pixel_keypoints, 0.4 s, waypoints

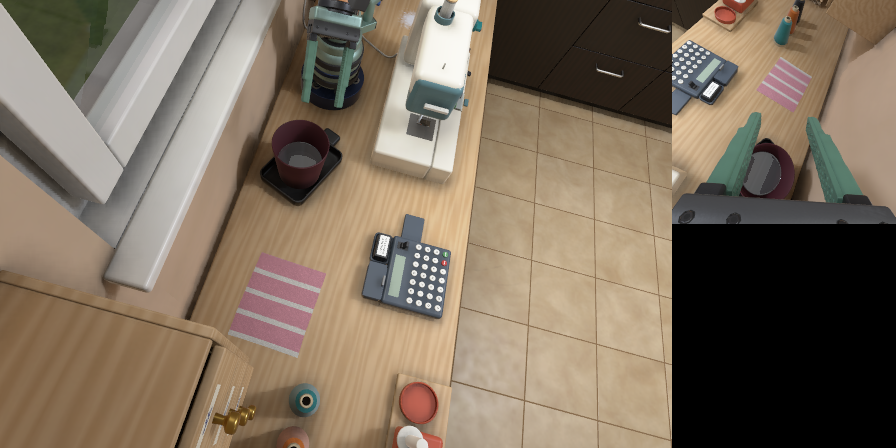R -23 -223 709, -18 92 36, -94 -4 -35, 50. Camera 908, 11 -38 -92

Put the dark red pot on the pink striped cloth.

R501258609509340652477341665
